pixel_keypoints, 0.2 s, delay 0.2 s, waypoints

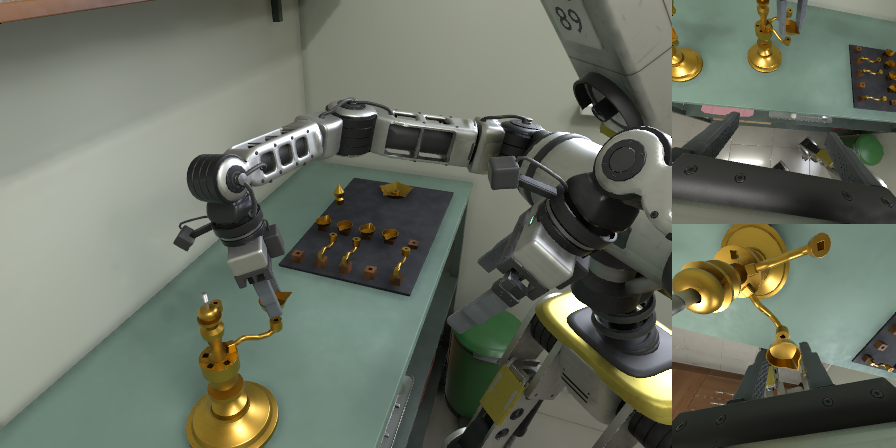R -95 112 690, 26 82 52, -16 -49 86, 40. L 161 74 523, -47 57 67, 50 -46 74, 110. Base. Camera 665, -3 -86 -52

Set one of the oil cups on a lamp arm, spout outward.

R410523508438632514438601501 L722507500653551500622647501 B500500500
